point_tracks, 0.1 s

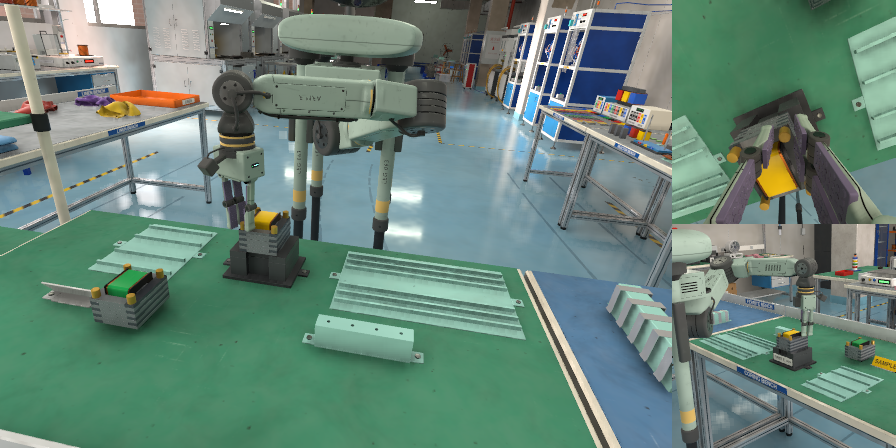R -186 -9 797, -3 91 42, -82 -26 51, 22. Base. Camera 466, 6 -91 -42
0: (238.1, 160.2, 0.747)
1: (249.8, 221.3, 0.786)
2: (234.8, 215.9, 0.808)
base: (0.000, 0.000, 0.000)

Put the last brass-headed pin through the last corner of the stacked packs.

0: (237.9, 155.0, 0.743)
1: (257.0, 219.3, 0.772)
2: (227.8, 209.0, 0.814)
